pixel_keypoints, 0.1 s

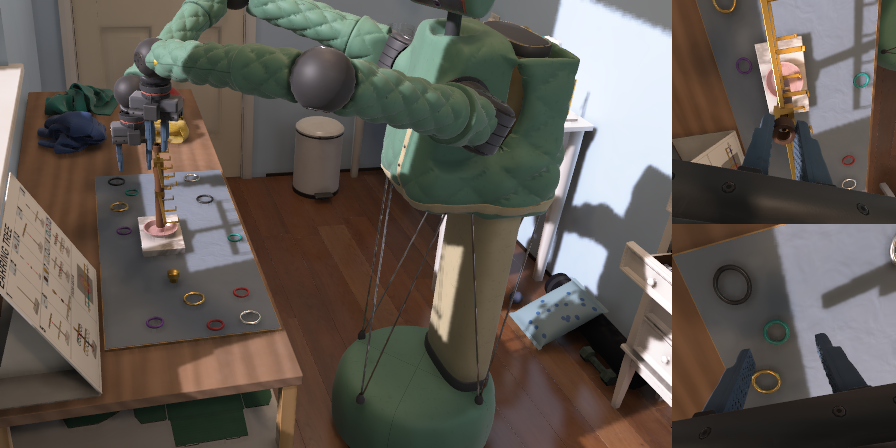R -546 -159 2016, -8 87 48, 95 -7 30, 62. L -417 -184 1735, -9 87 49, 99 12 -4, 21. Base. Camera 973, 8 -87 -49

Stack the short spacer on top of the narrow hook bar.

R298350499284412500315410500 L320317503327390503319389503 B500500500
